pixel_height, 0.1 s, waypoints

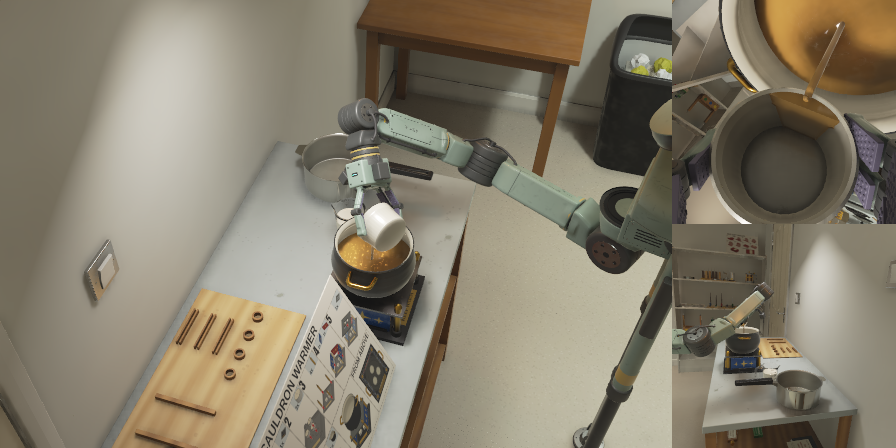R 84 1237 1176, 17 65 -74, 73 43 54, 91. Base. Camera 1506, 0 72 69, 100 1 0

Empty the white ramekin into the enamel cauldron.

R375224271479500484489 B500500500
